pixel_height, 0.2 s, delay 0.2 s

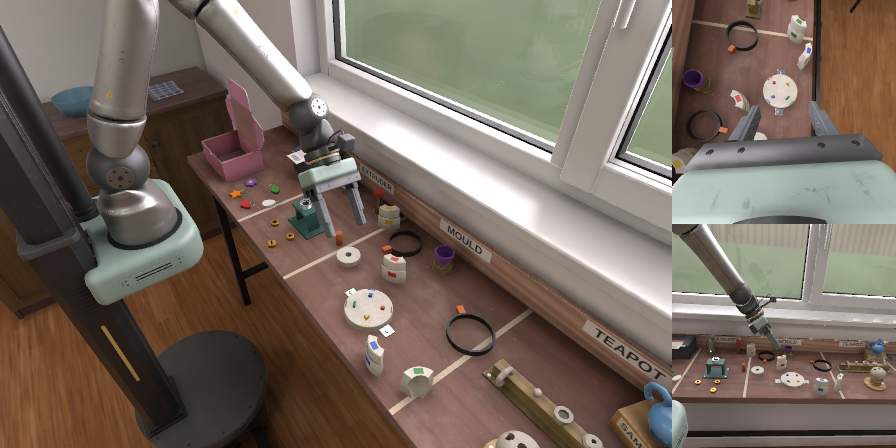R -9 513 621, 27 80 -53, -74 -18 -64, 69. Base. Camera 689, -3 63 77, 100 5 0

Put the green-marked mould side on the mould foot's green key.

R368268144504529494500 B500500500
